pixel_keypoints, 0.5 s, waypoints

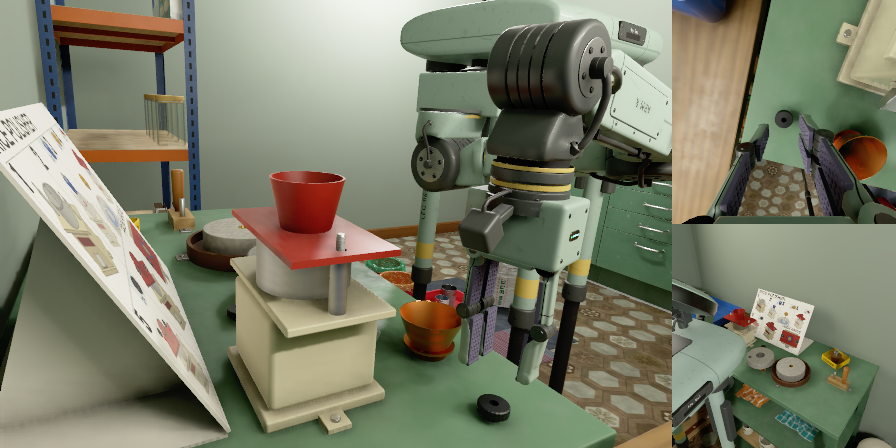R 153 116 419, -5 97 26, -68 -22 70, 38. Base. Camera 1135, 5 -96 -26

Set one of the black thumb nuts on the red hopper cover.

R676574531687774529630730527 B500500500
